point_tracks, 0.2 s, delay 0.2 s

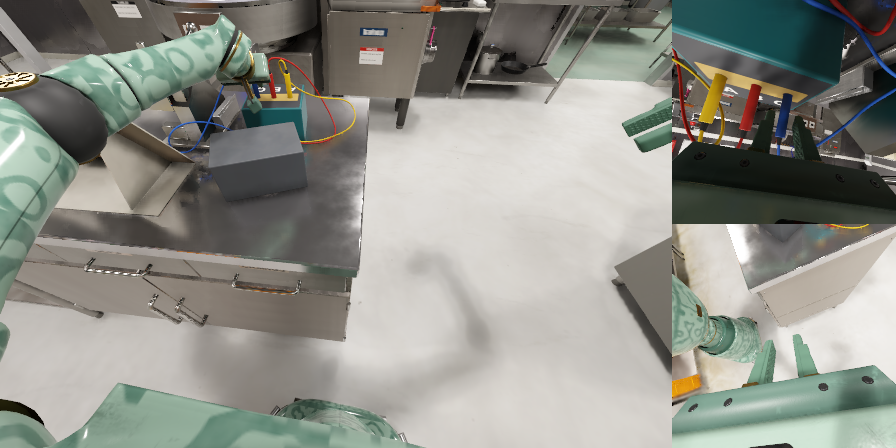R 374 -111 291, -57 36 74, 29 -75 59, 26. L -219 -373 636, -10 -26 96, -99 11 -7, 26. Base. Camera 427, 0 -61 -79
0: (861.5, 39.6, 0.202)
1: (654.0, 141.4, 0.277)
2: (636.0, 121.4, 0.304)
10: (239.2, 65.2, 0.520)
11: (243.3, 82.5, 0.634)
12: (260.8, 81.3, 0.637)
base: (0.000, 0.000, 0.000)

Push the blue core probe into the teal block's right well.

0: (862.1, 39.6, 0.202)
1: (654.2, 141.5, 0.277)
2: (636.2, 121.5, 0.304)
10: (231.8, 52.1, 0.474)
11: (237.7, 73.8, 0.588)
12: (256.6, 72.6, 0.592)
